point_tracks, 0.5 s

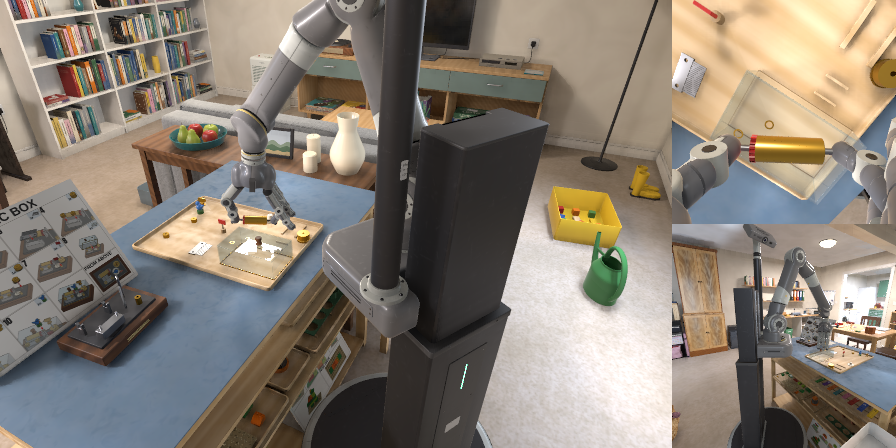R -225 -19 1194, -10 80 59, 99 3 13, 83, tips 0 -52 176, 30 102 174, 0 55 178, -30 102 174. Base. Camera 1566, 0 -84 -54
0: (252.7, 178.1, 1.123)
1: (233.9, 215.4, 1.187)
2: (272.0, 216.5, 1.201)
3: (0.000, -0.052, 0.176)
4: (0.030, 0.102, 0.174)
5: (0.000, 0.055, 0.178)
6: (-0.030, 0.102, 0.174)
base: (0.000, 0.000, 0.000)

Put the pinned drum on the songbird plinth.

0: (233.3, 189.0, 1.071)
1: (212.2, 230.5, 1.112)
2: (239.8, 220.0, 1.174)
3: (0.000, -0.042, 0.175)
4: (0.030, 0.108, 0.170)
5: (0.000, 0.039, 0.177)
6: (-0.030, 0.108, 0.170)
